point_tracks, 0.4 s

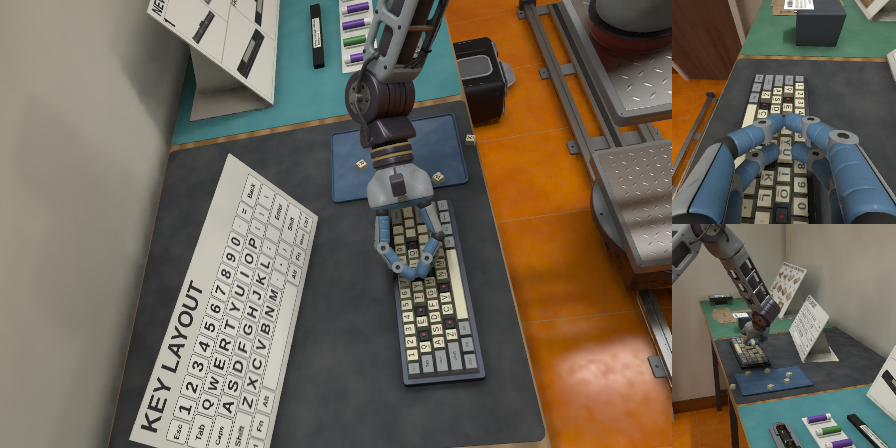R 115 63 751, 21 98 5, -97 20 11, 0, tips 18 -6 146, 18 7 146, -18 15 147, -18 -12 147. Base. Camera 731, -21 -55 -81
0: (397.4, 185.3, 0.745)
1: (421.0, 265.1, 0.750)
2: (407.4, 267.7, 0.752)
3: (0.018, -0.006, 0.146)
4: (0.018, 0.007, 0.146)
5: (-0.018, 0.015, 0.147)
6: (-0.018, -0.012, 0.147)
base: (0.000, 0.000, 0.000)

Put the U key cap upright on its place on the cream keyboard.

0: (398.5, 186.5, 0.749)
1: (421.0, 266.3, 0.753)
2: (407.3, 268.7, 0.756)
3: (0.018, -0.004, 0.145)
4: (0.018, 0.005, 0.145)
5: (-0.018, 0.010, 0.145)
6: (-0.018, -0.007, 0.146)
